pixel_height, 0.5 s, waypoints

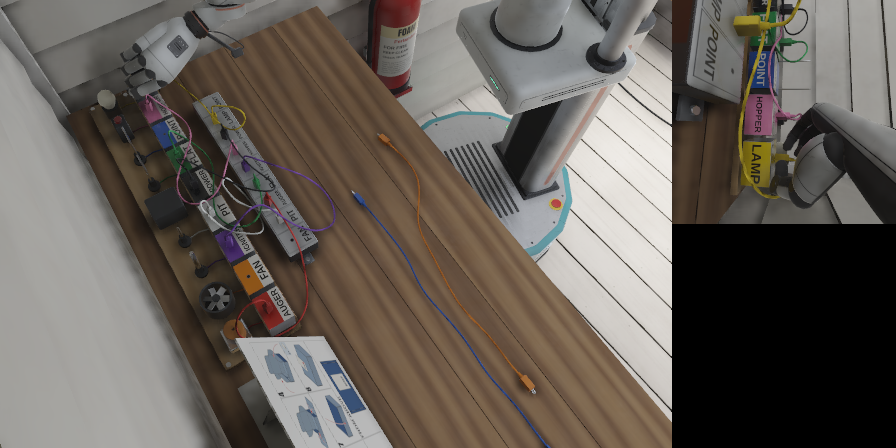R -480 1041 921, -81 58 7, -23 -20 -95, 10, tips 25 44 155, 25 89 157, 9 61 104, -14 57 93, -31 56 82. Base. Camera 1119, 0 89 46, 100 0 0

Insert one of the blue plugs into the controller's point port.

R153070149484509499499t499501500i500500500m499501502r500500501l501499503 B500499500
